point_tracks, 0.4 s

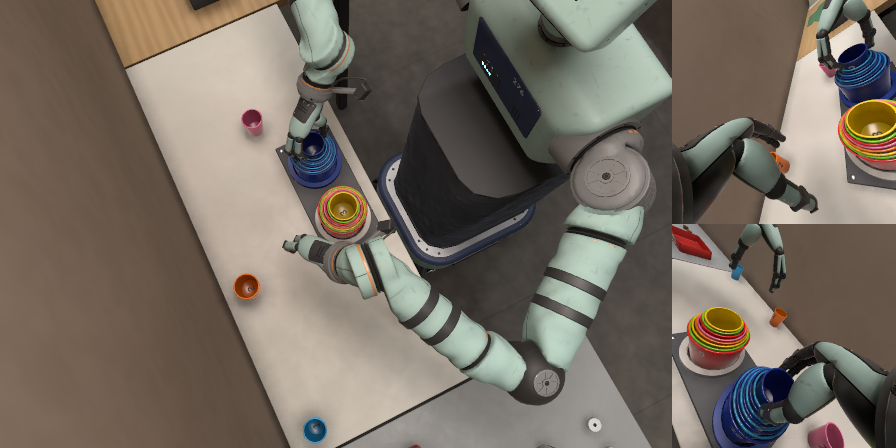R -46 -154 989, 16 34 93, -69 71 -14, 45, tips 13 10 105, 18 67 105, 3 68 105. L -32 54 907, 1 22 98, 93 36 -9, 76, tips 13 5 104, 18 -84 105, 4 -84 105. Base. Camera 1050, -1 -22 -98
0: (297.3, 109.7, 0.877)
1: (322.9, 131.9, 0.993)
2: (299.4, 154.9, 0.984)
3: (0.013, 0.010, 0.105)
4: (0.018, 0.067, 0.105)
5: (0.003, 0.068, 0.105)
10: (313.3, 241.0, 0.790)
11: (341.9, 263.4, 0.903)
12: (291.7, 243.6, 0.912)
13: (0.013, 0.005, 0.104)
14: (0.018, -0.084, 0.105)
15: (0.004, -0.084, 0.105)
base: (0.000, 0.000, 0.000)

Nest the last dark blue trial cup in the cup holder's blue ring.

0: (295.3, 106.4, 0.868)
1: (325.0, 125.5, 0.985)
2: (293.9, 156.0, 0.974)
3: (0.013, 0.000, 0.104)
4: (0.018, 0.079, 0.105)
5: (0.003, 0.078, 0.105)
10: (296.9, 248.3, 0.802)
11: (325.3, 268.8, 0.915)
12: (279.5, 250.6, 0.923)
13: (0.013, 0.001, 0.105)
14: (0.018, -0.081, 0.106)
15: (0.004, -0.081, 0.105)
